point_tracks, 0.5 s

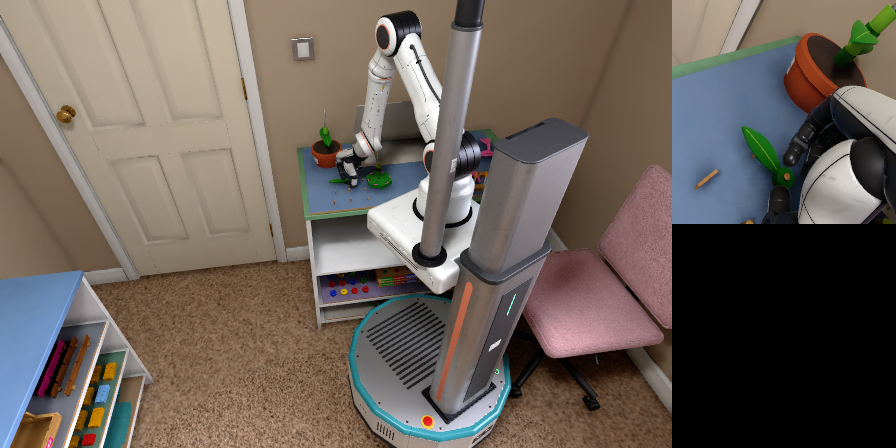R 45 -171 1697, 3 74 67, -44 -59 68, 13, tips 24 42 154, 25 91 156, 9 62 105, -14 57 94, -30 56 85. Base. Camera 1766, -4 -74 -67
0: (345.6, 156.8, 1.617)
1: (347.9, 183.7, 1.686)
2: (344.2, 179.5, 1.708)
3: (0.024, 0.042, 0.154)
4: (0.025, 0.091, 0.156)
5: (0.009, 0.062, 0.105)
6: (-0.014, 0.057, 0.094)
7: (-0.030, 0.056, 0.085)
base: (0.000, 0.000, 0.000)

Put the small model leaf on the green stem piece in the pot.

0: (345.7, 157.1, 1.617)
1: (347.8, 183.8, 1.687)
2: (344.6, 180.1, 1.707)
3: (0.024, 0.042, 0.155)
4: (0.026, 0.083, 0.157)
6: (-0.014, 0.058, 0.093)
